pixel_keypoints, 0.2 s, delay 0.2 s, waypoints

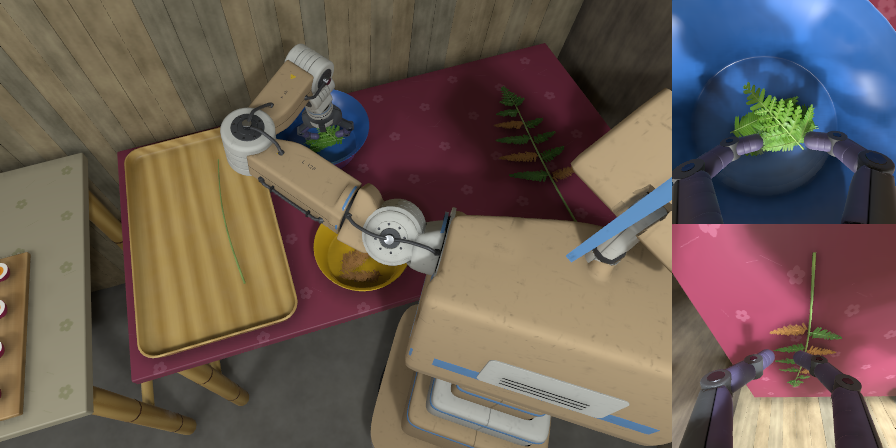R 568 -129 968, -2 7 100, -98 18 -4, 20, tips 0 -19 146, 0 18 147. L -20 -223 1171, 11 24 96, 99 -9 -9, 40, tips 0 28 130, 0 -28 130. Base. Camera 949, -6 -48 -88

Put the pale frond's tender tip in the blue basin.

R805388500776405500755410500i500500500 L485337500505367500479372500t500504500i500496501 B500500500
